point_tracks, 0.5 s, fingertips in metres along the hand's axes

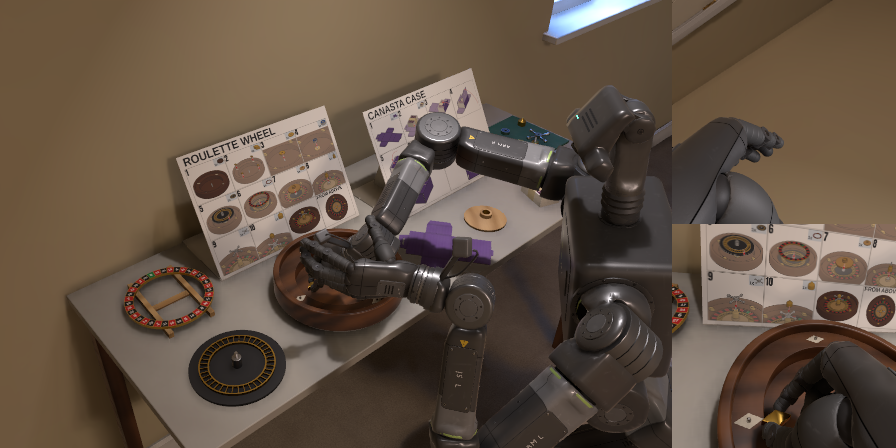R -47 125 1431, -43 78 45, -26 -58 77, 3, tips 17 33 125, 16 58 125, 7 44 67, -10 42 59, -22 41 54. L 6 16 1028, -53 -62 58, 85 -34 41, 96, tips 15 12 123, 21 -106 124, 4 -106 125, -13 -107 122, -28 -104 102. Base. Camera 1824, 1 -80 -60
0: (337.1, 237.9, 1.377)
1: (314.2, 284.5, 1.422)
2: (311.7, 277.4, 1.440)
3 thumb: (0.017, 0.033, 0.125)
4 index: (0.016, 0.058, 0.125)
5 middle: (0.007, 0.044, 0.067)
6 ring: (-0.010, 0.042, 0.059)
7 little: (-0.022, 0.041, 0.054)
10: (383.0, 285.6, 0.958)
11: (369.7, 220.7, 1.052)
12: (306.3, 246.4, 1.004)
13 thumb: (0.015, 0.012, 0.123)
14 index: (0.021, -0.106, 0.124)
15 middle: (0.004, -0.106, 0.125)
16 ring: (-0.013, -0.107, 0.122)
17 little: (-0.028, -0.104, 0.102)
base: (0.000, 0.000, 0.000)

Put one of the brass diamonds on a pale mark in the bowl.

0: (324.7, 250.9, 1.384)
1: (301.3, 295.0, 1.433)
2: (300.0, 288.7, 1.449)
3 thumb: (0.017, 0.039, 0.123)
4 index: (0.016, 0.053, 0.125)
5 middle: (0.007, 0.044, 0.066)
6 ring: (-0.010, 0.042, 0.058)
7 little: (-0.021, 0.041, 0.054)
10: (382.7, 285.8, 0.958)
11: (369.5, 221.0, 1.051)
12: (306.1, 246.7, 1.004)
